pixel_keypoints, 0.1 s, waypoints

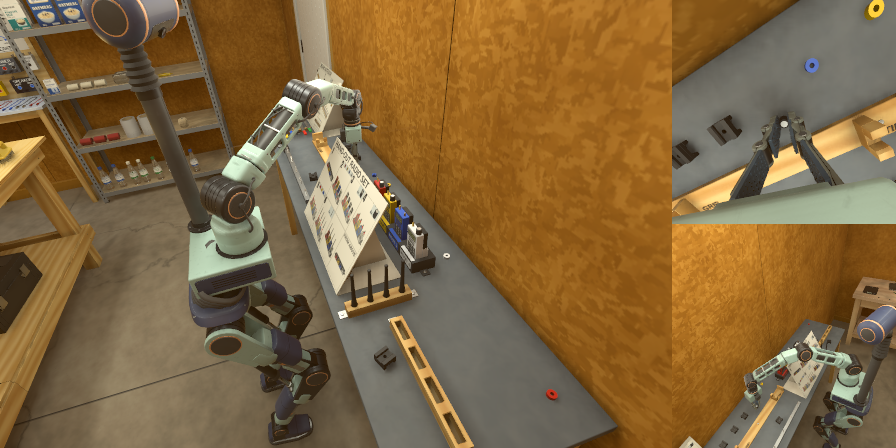R 82 -248 1481, 10 79 61, 5 61 -79, 15. Base. Camera 1590, -9 -79 -61

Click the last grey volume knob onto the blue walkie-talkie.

R516366489518403486519407494 B500500500
